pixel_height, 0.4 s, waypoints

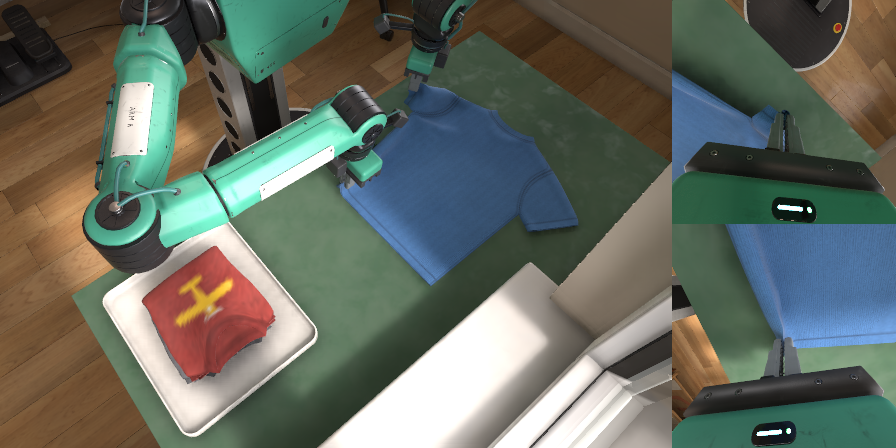R -1 813 562, -8 99 11, 64 13 -76, 4. L 141 776 776, -9 99 11, 32 -7 94, 4. Base. Camera 846, -3 87 50, 100 3 0

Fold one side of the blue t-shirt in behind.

R347179034503500503496 L418082077504499504496
